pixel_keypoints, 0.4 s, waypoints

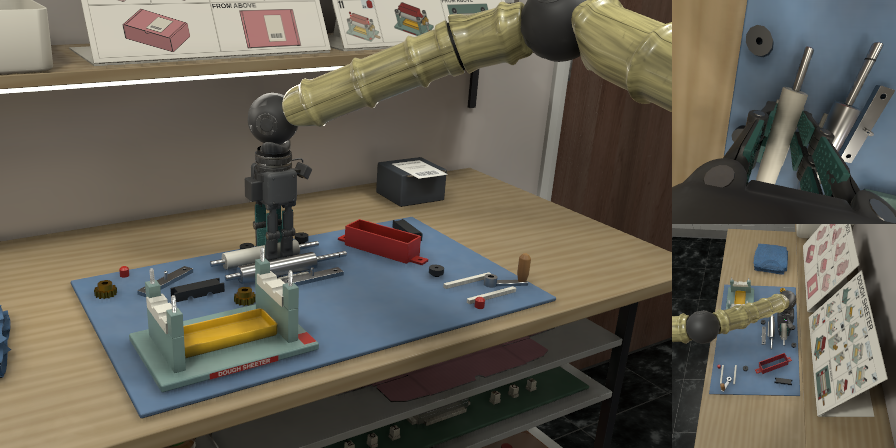R -112 37 1332, -3 93 37, 49 33 -80, 29. Base. Camera 562, 3 -93 -37

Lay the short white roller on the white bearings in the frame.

R434414483430505481439517485 B500500500
